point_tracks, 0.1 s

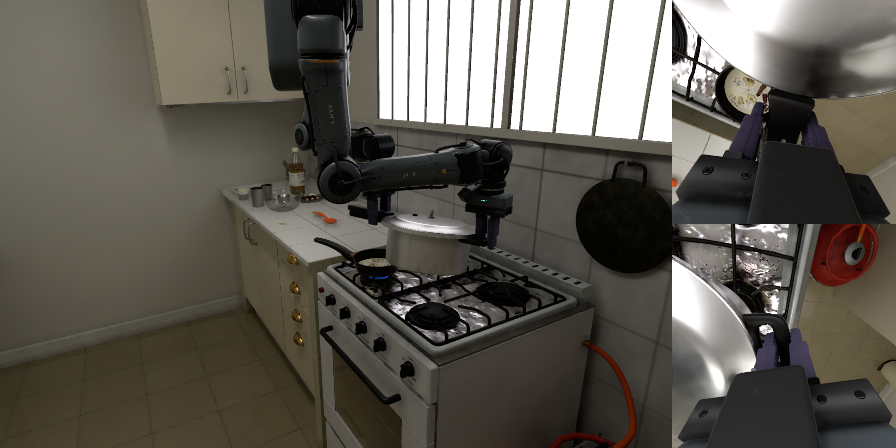R 365 43 1054, 4 95 30, 72 18 -67, 17. L 127 -17 1275, 3 95 31, -67 24 -70, 47. Base. Camera 607, -4 -95 -30
0: (488.5, 192.4, 1.019)
1: (478.2, 239.0, 1.067)
2: (492.8, 242.1, 1.042)
10: (378.2, 177.1, 1.238)
11: (371.0, 220.1, 1.252)
12: (384.9, 214.7, 1.298)
base: (0.000, 0.000, 0.000)

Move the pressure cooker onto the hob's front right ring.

0: (489.2, 190.2, 1.018)
1: (481.8, 237.6, 1.061)
2: (489.9, 239.3, 1.047)
10: (378.6, 175.1, 1.237)
11: (375.8, 216.6, 1.264)
12: (381.8, 214.2, 1.284)
base: (0.011, -0.022, 0.000)
